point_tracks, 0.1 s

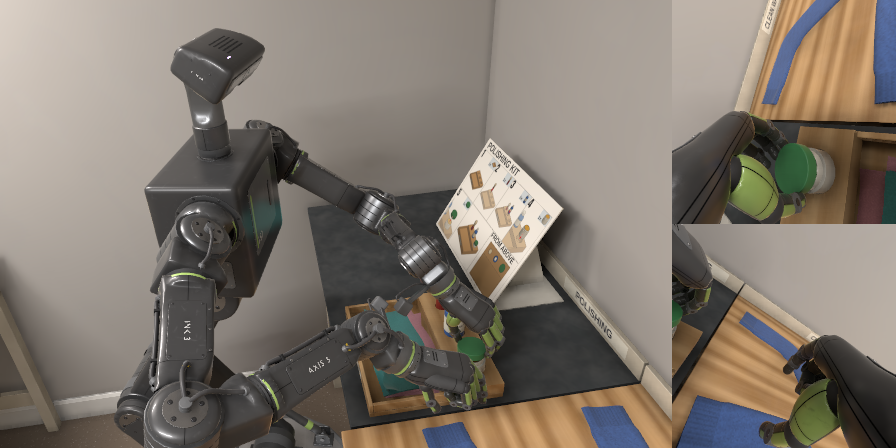R 204 295 925, 32 82 47, 95 -26 -19, 41, tips 15 8 124, 15 85 125, 7 44 74, -10 40 66, -21 39 59. L 275 241 1114, 22 73 65, -79 -26 56, 48, tips 15 -15 124, 21 -79 125, 4 -76 125, -13 -71 122, -28 -72 110. Base. Camera 880, -7 -86 -51
0: (441.1, 348.4, 0.868)
1: (439.6, 403.8, 0.930)
2: (475.9, 396.5, 0.919)
3: (0.015, 0.008, 0.124)
4: (0.015, 0.085, 0.125)
5: (0.007, 0.044, 0.074)
6: (-0.010, 0.040, 0.066)
7: (-0.021, 0.039, 0.059)
10: (468.4, 305.3, 1.036)
11: (456.8, 336.7, 1.133)
12: (488.2, 349.6, 1.095)
13: (0.015, -0.015, 0.124)
14: (0.021, -0.079, 0.125)
15: (0.004, -0.076, 0.125)
16: (-0.013, -0.071, 0.122)
17: (-0.028, -0.072, 0.110)
base: (0.000, 0.000, 0.000)

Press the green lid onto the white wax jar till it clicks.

0: (441.2, 348.4, 0.868)
1: (439.6, 403.9, 0.930)
2: (476.0, 396.5, 0.919)
3: (0.014, 0.008, 0.124)
5: (0.007, 0.044, 0.073)
10: (467.1, 309.1, 1.036)
11: (459.7, 340.1, 1.131)
12: (484.2, 350.2, 1.102)
13: (0.018, -0.052, 0.114)
14: (0.020, -0.055, 0.120)
15: (0.005, -0.063, 0.122)
17: (-0.028, -0.072, 0.109)
